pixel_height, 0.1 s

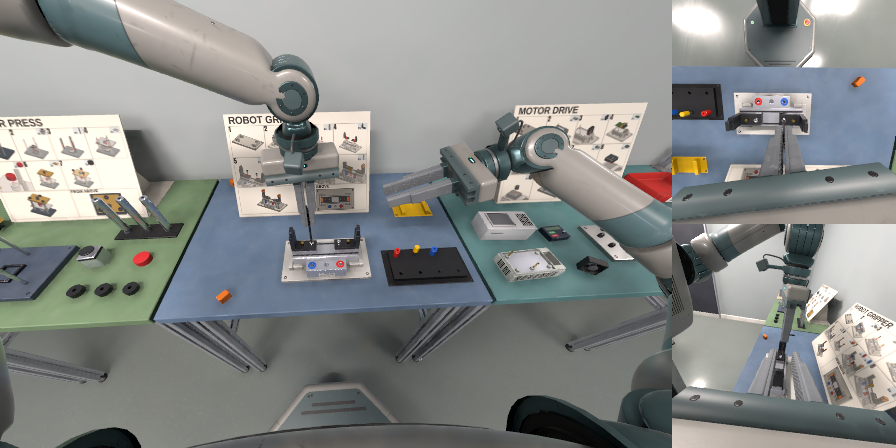R 113 298 353, -94 34 -5, -6 0 100, 28. L -62 362 345, 0 100 -1, -98 0 -21, 5. Base. Camera 524, 0 74 67, 100 0 0

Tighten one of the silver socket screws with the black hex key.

R390194226 L308220158500500500499 B500500500
